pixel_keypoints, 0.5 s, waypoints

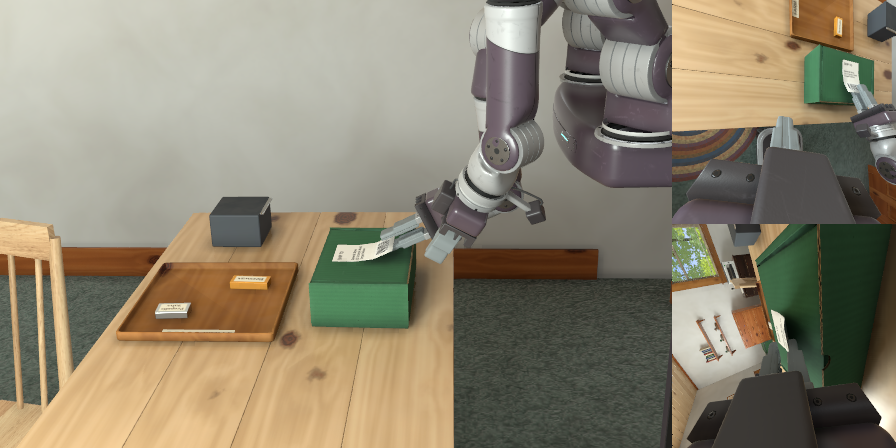R 100 28 1625, -88 39 28, 47 84 28, 14. L 148 40 1297, -36 64 68, 27 -62 73, 0. Base. Camera 1520, -5 -93 -36

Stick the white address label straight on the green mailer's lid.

R630477496566504496574527496 L637458501602531502598547499 B500500500
